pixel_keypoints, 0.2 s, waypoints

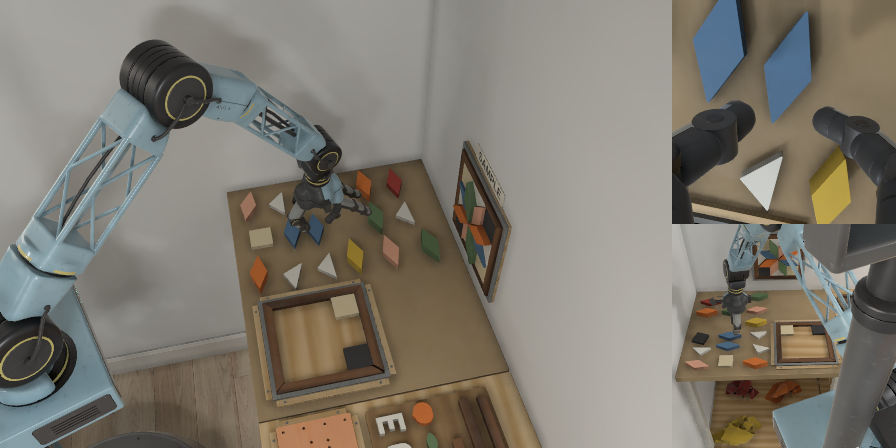R -47 -7 1734, -2 57 82, 91 -33 25, 41, tips 0 -33 176, 30 124 157, 0 31 178, -30 125 157. Base. Camera 1376, -4 -65 -76

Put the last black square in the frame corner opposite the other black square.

R475433519463476522489469518t500500500i500500500m500500500r500500500
